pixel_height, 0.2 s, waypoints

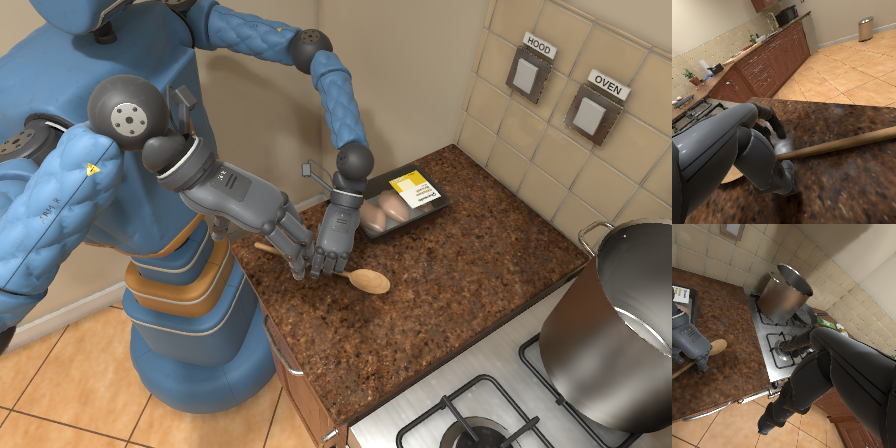R -94 464 356, 0 100 0, 97 0 -23, 96, tips 17 -13 122, 29 106 123, 6 107 125, -18 107 121. L -27 759 523, -21 97 -8, 9 10 99, 19, tips 17 -21 108, 26 -71 109, 6 -44 75, -13 -40 66. Camera 774, 0 77 64, 100 0 0

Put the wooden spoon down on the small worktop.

R261241311500500500500 L320256043500500500501t500501500i500498500m500500500r500499499
